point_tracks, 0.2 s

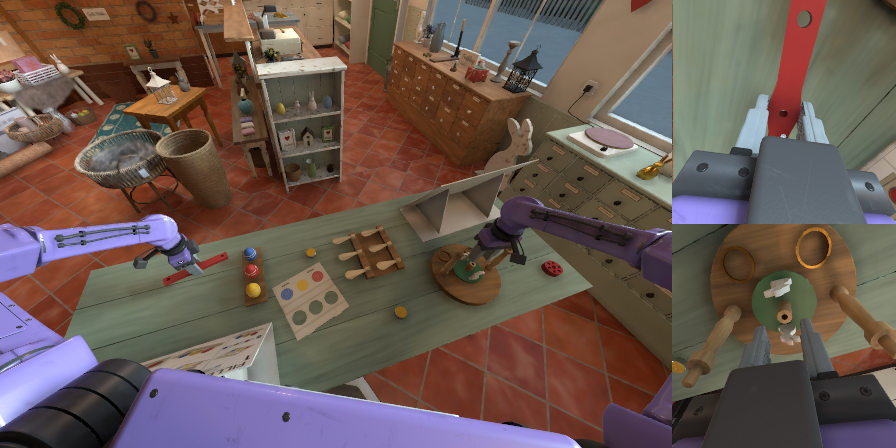R 460 102 714, 0 62 78, 99 -9 7, 36. L -467 142 747, 0 61 79, 50 68 -53, 34. Base. Camera 1529, 0 -62 -78
0: (500.9, 232.7, 0.620)
1: (471.0, 255.8, 0.712)
2: (487.5, 254.0, 0.716)
10: (174.7, 246.6, 0.653)
11: (196.4, 272.2, 0.733)
12: (193.5, 259.4, 0.762)
base: (0.000, 0.000, 0.000)

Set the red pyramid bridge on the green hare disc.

0: (501.0, 232.7, 0.620)
1: (471.0, 255.8, 0.712)
2: (487.6, 254.0, 0.716)
10: (174.1, 244.7, 0.601)
11: (197.0, 271.5, 0.683)
12: (194.6, 260.3, 0.707)
base: (0.000, 0.000, -0.001)
